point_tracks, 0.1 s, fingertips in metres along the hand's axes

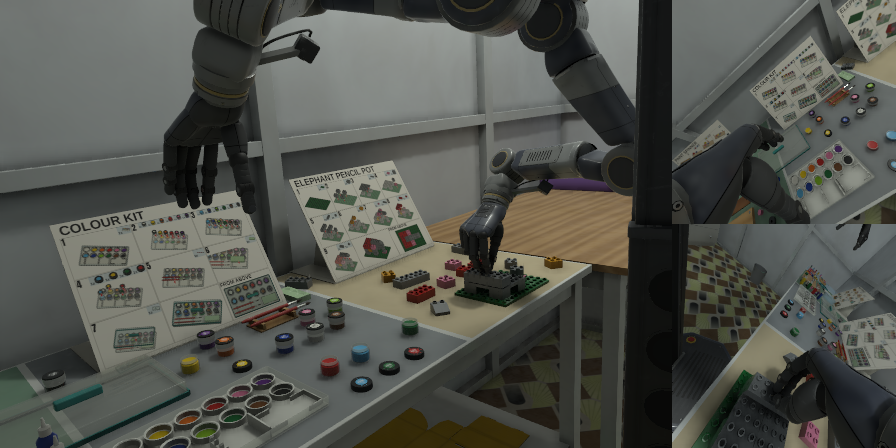R 329 93 1118, 5 98 19, -76 16 -63, 0, tips 16 38 124, 23 52 124, 6 52 124, -10 40 64, -21 39 58. L -139 -29 635, 9 97 21, 65 10 -75, 96, tips 15 12 123, 21 -106 124, 4 -106 125, -13 -107 122, -28 -104 102. Base. Camera 422, -9 -97 -21
0: (485.6, 211.5, 1.096)
1: (488.1, 264.6, 1.124)
2: (482.9, 266.6, 1.112)
3 thumb: (0.016, 0.038, 0.124)
4 index: (0.023, 0.052, 0.124)
5 middle: (0.006, 0.052, 0.124)
6 ring: (-0.010, 0.040, 0.064)
7 little: (-0.021, 0.039, 0.058)
10: (209.2, 100.4, 0.610)
11: (247.4, 202.7, 0.592)
12: (201.5, 196.4, 0.679)
13 thumb: (0.015, 0.012, 0.123)
14 index: (0.021, -0.106, 0.124)
15 middle: (0.004, -0.106, 0.125)
16 ring: (-0.013, -0.107, 0.122)
17 little: (-0.028, -0.104, 0.102)
base: (0.000, 0.000, 0.000)

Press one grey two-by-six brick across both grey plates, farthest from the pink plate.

0: (486.1, 220.5, 1.099)
1: (489.1, 273.2, 1.128)
2: (483.9, 275.3, 1.115)
3 thumb: (0.016, 0.041, 0.123)
4 index: (0.023, 0.054, 0.125)
5 middle: (0.006, 0.053, 0.124)
6 ring: (-0.010, 0.040, 0.065)
7 little: (-0.021, 0.039, 0.059)
10: (208.7, 100.8, 0.610)
11: (246.8, 203.0, 0.592)
12: (201.0, 196.8, 0.679)
